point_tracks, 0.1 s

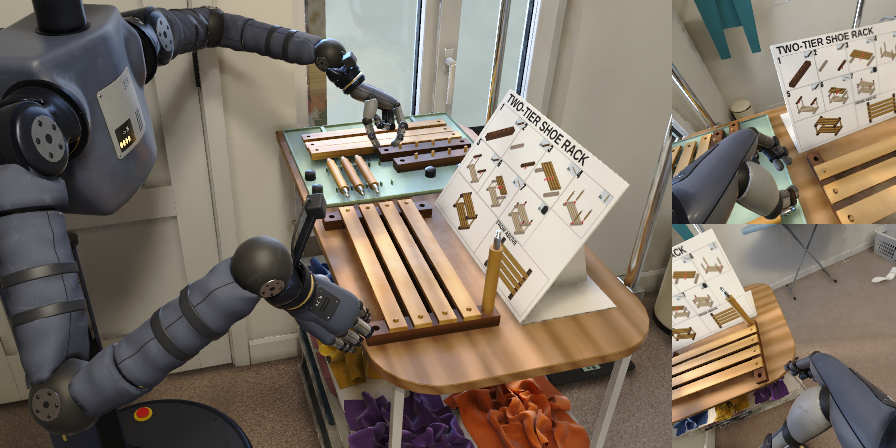R -9 116 997, -10 14 99, 87 50 2, 96, tips 15 -12 123, 21 106 124, 4 106 125, -13 107 122, -28 104 102. L 109 -181 1489, 9 99 9, -98 11 -19, 27, tips 15 -26 124, 24 -68 125, 6 -68 125, -10 -40 66, -21 -39 60. Base. Camera 806, -1 -84 -55
0: (337.5, 299.9, 0.879)
1: (294.9, 282.5, 0.996)
2: (363.2, 321.4, 0.998)
3: (0.015, -0.012, 0.123)
4: (0.021, 0.106, 0.124)
5: (0.004, 0.106, 0.125)
6: (-0.013, 0.107, 0.122)
7: (-0.028, 0.104, 0.102)
10: (380.0, 85.5, 1.478)
11: (374.5, 141.5, 1.485)
12: (394.9, 139.7, 1.494)
13: (0.015, -0.026, 0.124)
14: (0.024, -0.068, 0.125)
15: (0.006, -0.068, 0.125)
16: (-0.010, -0.040, 0.066)
17: (-0.021, -0.039, 0.060)
base: (0.000, 0.000, 0.000)

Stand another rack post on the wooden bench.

0: (337.6, 299.9, 0.879)
1: (295.0, 282.5, 0.996)
2: (363.3, 321.4, 0.998)
10: (375.9, 85.6, 1.486)
11: (368.7, 141.0, 1.511)
12: (388.6, 139.1, 1.520)
